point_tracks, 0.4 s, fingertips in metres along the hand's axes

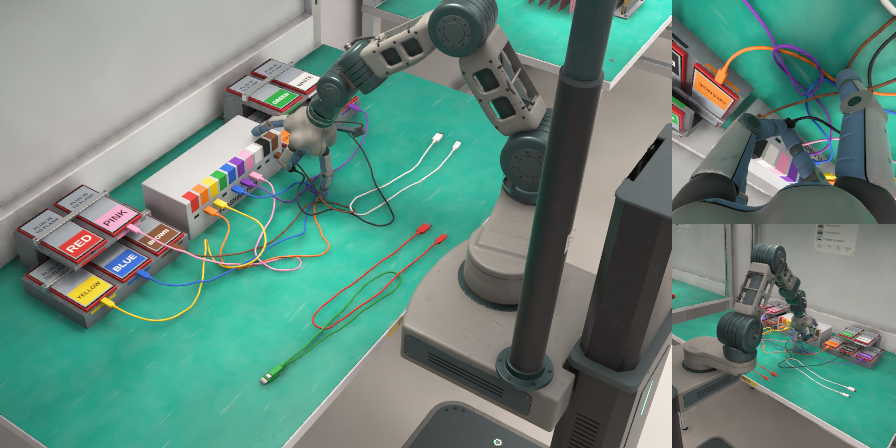R -94 -129 1904, -39 50 77, -57 53 -63, 0, tips 0 -8 156, 95 0 157, 0 8 156, -96 0 157. Base. Camera 1201, 0 -77 -64
0: (311.2, 127.0, 1.811)
1: (292.7, 158.4, 1.910)
2: (286.9, 163.1, 1.898)
3 thumb: (0.000, -0.008, 0.156)
4 index: (0.095, 0.000, 0.157)
5 middle: (0.000, 0.008, 0.156)
6 ring: (-0.096, 0.000, 0.157)
base: (0.000, 0.000, 0.000)

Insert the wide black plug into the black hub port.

0: (311.3, 128.8, 1.814)
1: (292.8, 160.1, 1.913)
2: (287.0, 164.7, 1.900)
3 thumb: (0.000, 0.005, 0.148)
4 index: (0.097, 0.000, 0.156)
5 middle: (0.000, -0.013, 0.142)
